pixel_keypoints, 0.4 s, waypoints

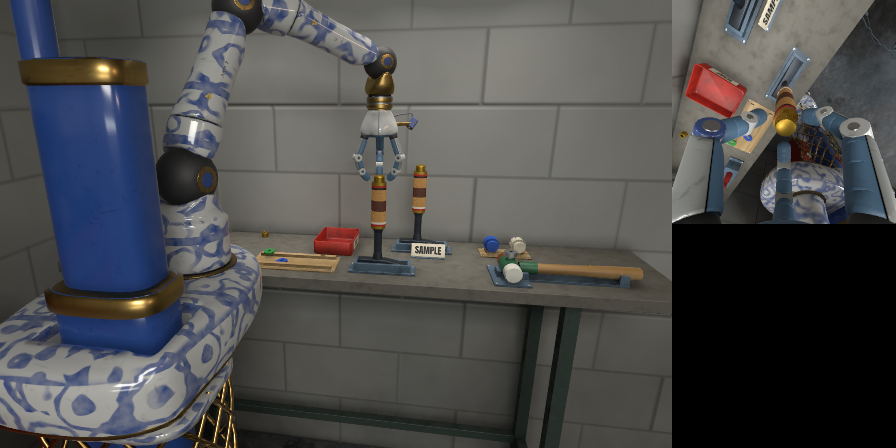R 103 -120 1059, 1 96 28, -13 28 -95, 46, tips 0 -31 146, 27 16 146, -27 16 146. Base. Camera 431, -1 -96 -28

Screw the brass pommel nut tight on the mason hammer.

R539315477539391475538395480t500500500i499500500m500500500 B500500500
